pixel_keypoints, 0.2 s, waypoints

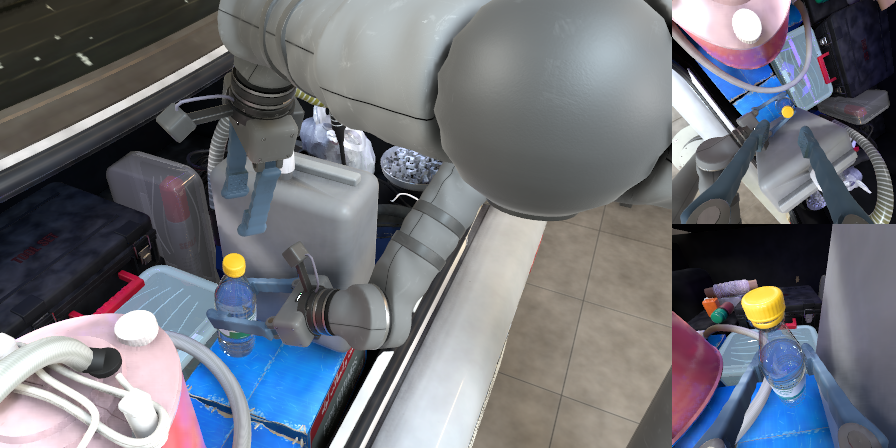R -160 120 884, -84 0 54, 42 -62 66, 52. L -111 -23 703, -22 64 73, -42 -74 52, 46. Camera 922, 0 -79 -62

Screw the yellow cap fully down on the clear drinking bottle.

R444604501376628515400589509 L421351489400437491418496491
